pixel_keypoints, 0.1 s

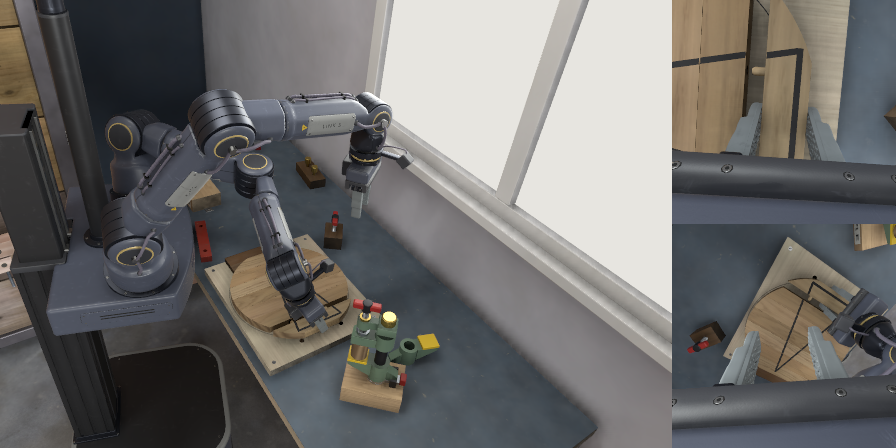R 54 -41 1189, -6 79 61, -34 56 -76, 45. L -45 233 1286, 27 60 75, 55 55 -63, 40. Base. Camera 1020, 9 -78 -61

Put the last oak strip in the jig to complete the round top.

R528402500527460500518483500 L465608503489661499473630507 B500500500
